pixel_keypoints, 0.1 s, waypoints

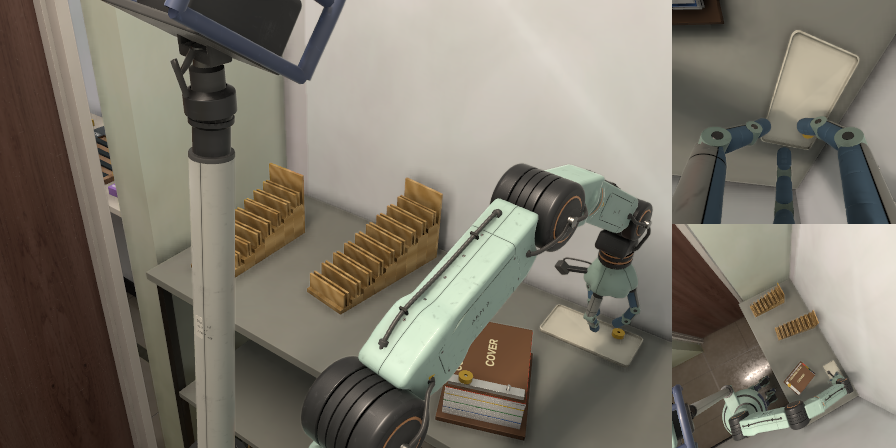R 531 189 1346, 8 81 57, 76 -42 50, 35, tips 0 -26 147, 22 13 146, -22 13 146. Base. Camera 949, 0 -85 -53

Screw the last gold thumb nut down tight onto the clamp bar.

R787572521771652519783626524t500500500i500500500m500500500 B500500500
